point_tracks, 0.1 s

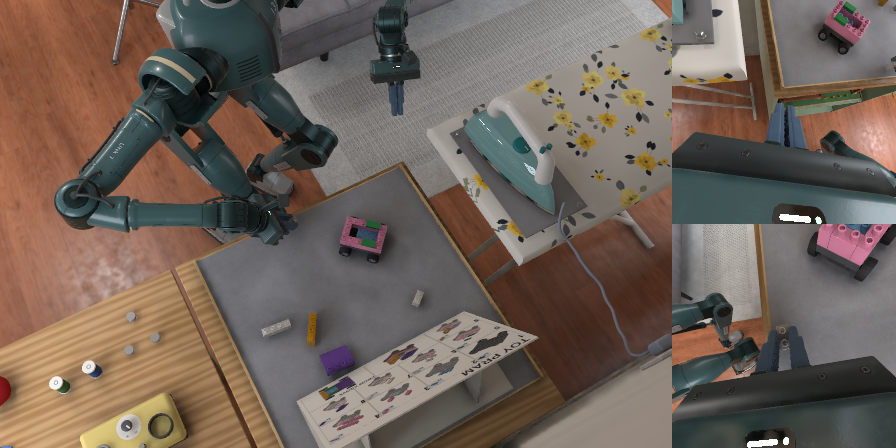R -109 -5 1500, 51 6 86, 53 76 -36, 15. L 147 -273 1538, 10 91 40, -99 14 -7, 3. Base. Camera 1391, 1 -44 -90
0: (257.2, 217.8, 1.397)
1: (284.8, 215.4, 1.506)
2: (292.3, 226.7, 1.494)
10: (393.2, 58.3, 1.490)
11: (391.5, 109.6, 1.537)
12: (400.9, 108.5, 1.538)
base: (0.000, 0.000, 0.000)

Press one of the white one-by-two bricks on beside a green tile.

0: (258.3, 210.6, 1.363)
1: (288.7, 211.9, 1.469)
2: (292.9, 218.7, 1.462)
10: (393.1, 58.0, 1.490)
11: (390.7, 109.4, 1.537)
12: (401.5, 108.1, 1.538)
